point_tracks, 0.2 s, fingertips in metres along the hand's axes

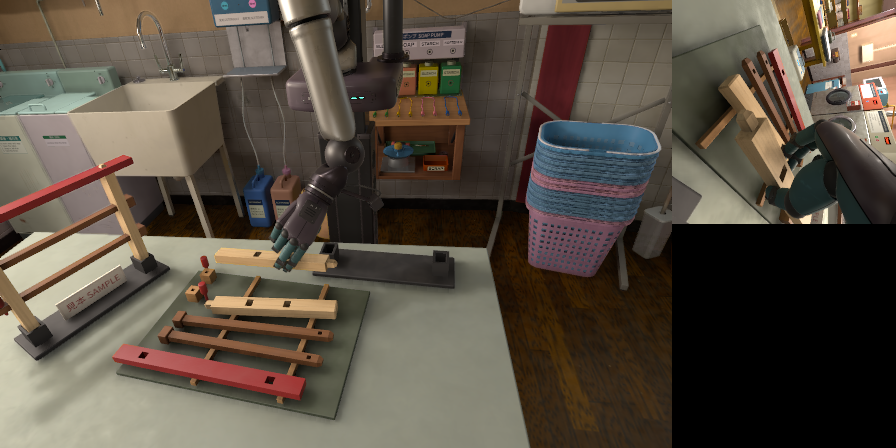R -96 70 822, -47 66 58, -25 53 -81, 25, tips 17 25 125, 22 65 126, 4 65 126, -10 40 66, -21 39 60. Base. Camera 590, -8 -83 -55
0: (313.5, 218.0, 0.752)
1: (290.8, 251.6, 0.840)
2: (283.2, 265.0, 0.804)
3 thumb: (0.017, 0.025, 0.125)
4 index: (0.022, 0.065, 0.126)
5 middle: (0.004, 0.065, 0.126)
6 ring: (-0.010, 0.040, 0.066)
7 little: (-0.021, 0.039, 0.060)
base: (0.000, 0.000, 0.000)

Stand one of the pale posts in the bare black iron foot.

0: (327.5, 201.5, 0.755)
1: (306.6, 246.2, 0.828)
2: (301.9, 253.5, 0.802)
3 thumb: (0.018, 0.045, 0.120)
4 index: (0.021, 0.056, 0.123)
5 middle: (0.005, 0.055, 0.121)
6 ring: (-0.010, 0.040, 0.065)
